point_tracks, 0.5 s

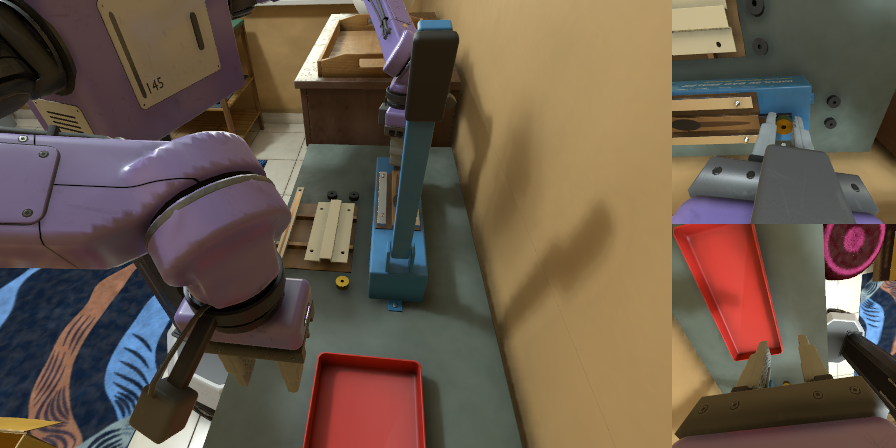R -66 146 348, 4 74 68, -99 -6 12, 40. L 140 -152 787, 4 74 67, 35 -64 68, 24. Base. Camera 524, -4 -74 -67
0: (242.5, 298.0, 0.267)
1: (298.1, 372.7, 0.344)
2: (239.9, 365.9, 0.352)
10: (401.8, 103.8, 0.706)
11: (399.3, 150.6, 0.802)
12: (394.9, 160.4, 0.772)
base: (0.000, 0.000, 0.000)

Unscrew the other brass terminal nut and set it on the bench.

0: (242.8, 298.0, 0.267)
1: (298.2, 372.6, 0.344)
2: (240.1, 365.9, 0.352)
10: (401.8, 103.5, 0.706)
11: (390.1, 152.3, 0.797)
12: (404.5, 158.0, 0.776)
